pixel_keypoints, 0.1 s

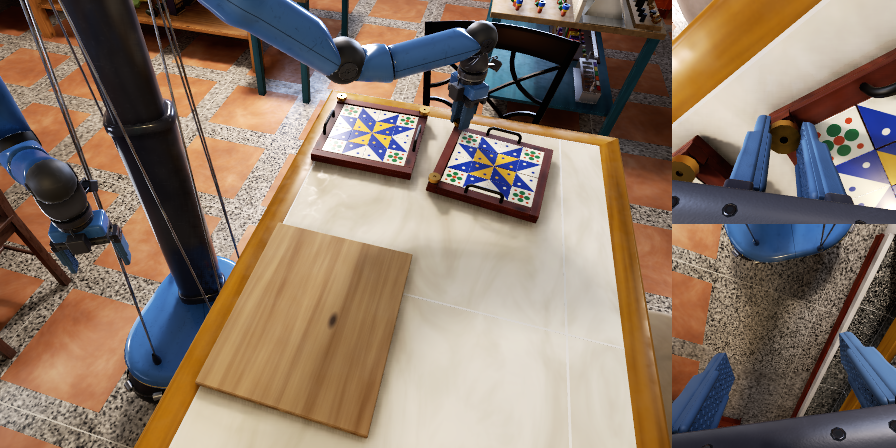R -488 76 966, -1 67 74, 98 -15 15, 94. L 325 -270 1222, 0 67 75, 44 67 -60, 25. Base. Camera 1793, 1 -67 -74

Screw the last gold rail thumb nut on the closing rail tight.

R242495500 L632284500628354498616337503 B500500500
